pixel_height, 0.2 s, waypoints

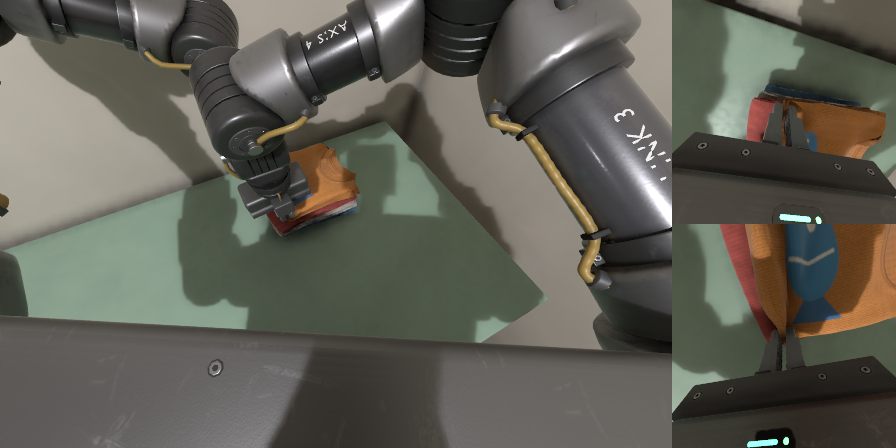R -105 443 292, 1 99 14, 89 -7 46, 7. L -166 444 424, 1 99 14, 88 -8 46, 6. Base. Camera 530, 0 86 51, 100 0 0

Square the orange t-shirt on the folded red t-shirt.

R285212088500500500513 L265166087500500501514 B500500500
